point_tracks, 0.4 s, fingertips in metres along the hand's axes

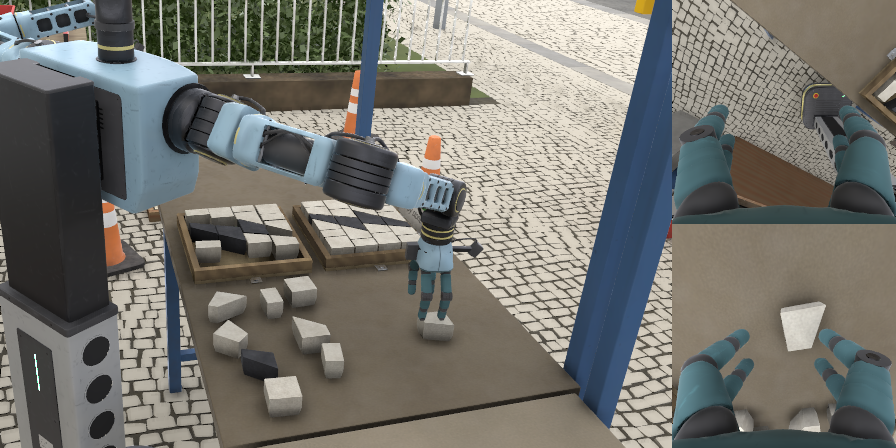R 173 146 1428, -8 89 44, 13 45 -89, 72, tips 19 -44 131, 19 44 131, -19 44 131, -19 -44 131. L -537 -304 1818, -7 90 43, 80 31 -52, 112, tips 19 66 131, 19 -66 131, -19 -66 131, -19 66 131. Base. Camera 1646, 7 -90 -44
0: (434.2, 243.8, 1.375)
1: (420.0, 286.6, 1.468)
2: (431.4, 312.4, 1.387)
3 thumb: (0.019, -0.044, 0.131)
4 index: (0.019, 0.044, 0.131)
5 middle: (-0.019, 0.044, 0.131)
6 ring: (-0.019, -0.044, 0.131)
10: (111.5, 49.2, 1.766)
11: (132.3, 104.6, 1.784)
12: (97.5, 92.5, 1.852)
13 thumb: (0.019, 0.066, 0.131)
14 index: (0.019, -0.066, 0.131)
15 middle: (-0.019, -0.066, 0.131)
16 ring: (-0.019, 0.066, 0.131)
base: (0.000, 0.000, 0.000)

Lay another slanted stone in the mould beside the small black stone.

0: (442.9, 251.9, 1.361)
1: (428.8, 295.0, 1.454)
2: (440.7, 321.2, 1.372)
4 index: (0.019, 0.045, 0.131)
10: (111.6, 49.2, 1.766)
11: (132.4, 104.6, 1.784)
12: (97.6, 92.4, 1.852)
